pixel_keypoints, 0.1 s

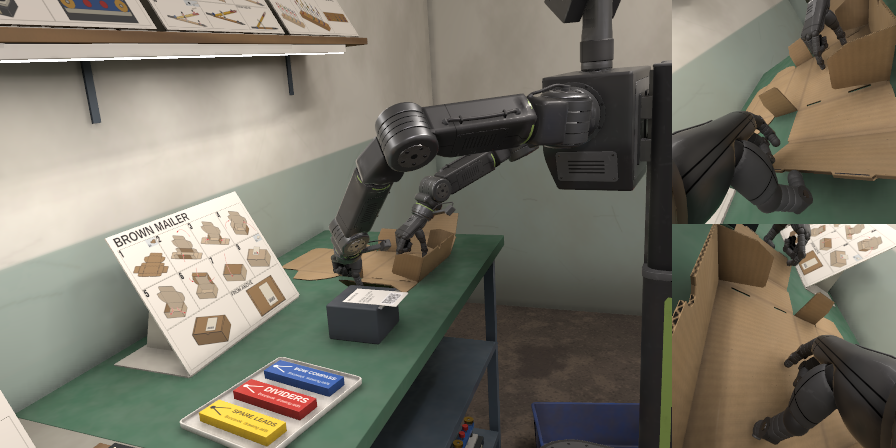R 207 93 1660, 9 97 24, -90 18 -39, 48, tips 14 -1 104, 13 81 105, 5 37 63, -8 34 56, -18 33 50. L 44 140 1434, 11 91 40, 15 38 -91, 24, tips 20 -17 88, 13 -70 92, 5 -37 63, -8 -34 56, -17 -33 50. Base. Camera 517, -9 -97 -24

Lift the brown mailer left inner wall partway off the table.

R572496503583555501566562504t499511500i503490502m500500500r500500500l501500499 L512541500518616497514600502t499504500i500500500m500501500r500499500l500500500
